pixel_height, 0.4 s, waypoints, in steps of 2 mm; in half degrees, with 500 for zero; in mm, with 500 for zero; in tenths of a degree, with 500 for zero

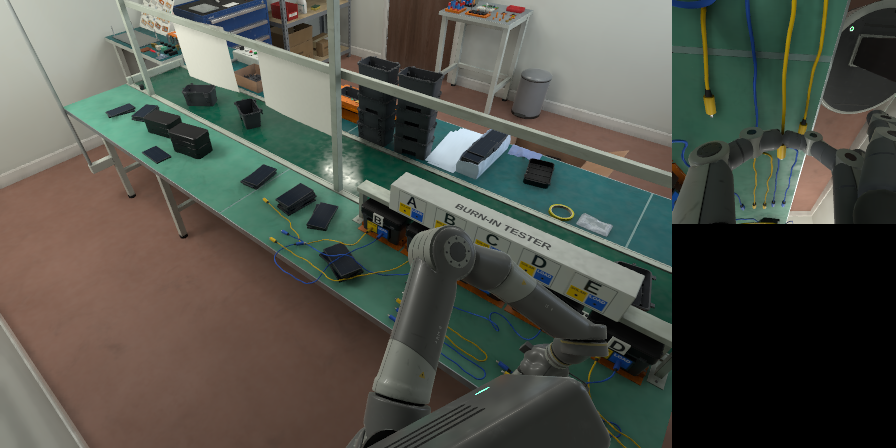R 458 1073 530, -20 97 13, -65 -3 -76, 0, tips 0 -14 158, 30 112 167, 0 8 161, -30 108 169. Base. Camera 1868, -2 68 74, 100 3 0

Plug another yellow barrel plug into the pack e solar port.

R519378407500500500501t500504498i500489506m500494496r500491505 B500500500
